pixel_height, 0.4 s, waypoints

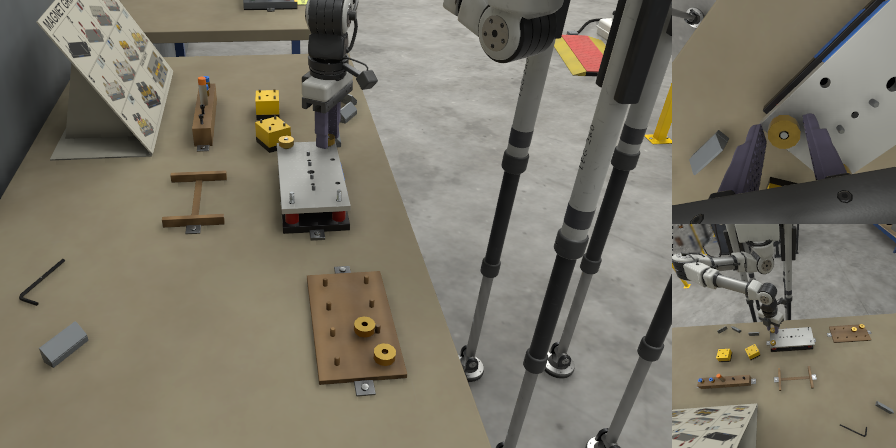R -6 539 1031, 0 100 0, -43 0 -90, 35. Base. Camera 608, 1 58 81, 100 -2 0

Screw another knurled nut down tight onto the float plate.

R327135069500399500500 B501500500
